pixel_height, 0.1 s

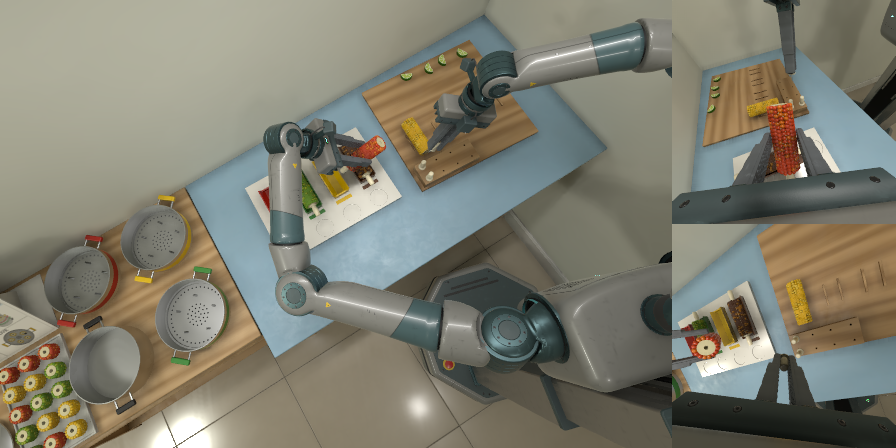R 203 890 448, -28 96 -8, 96 28 0, 14. L 11 903 434, 68 71 19, 27 -1 -96, 45. Base. Camera 1086, -7 96 26, 100 7 0

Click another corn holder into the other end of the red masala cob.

R415129255490500537486 L362153184500500500488 B500500500
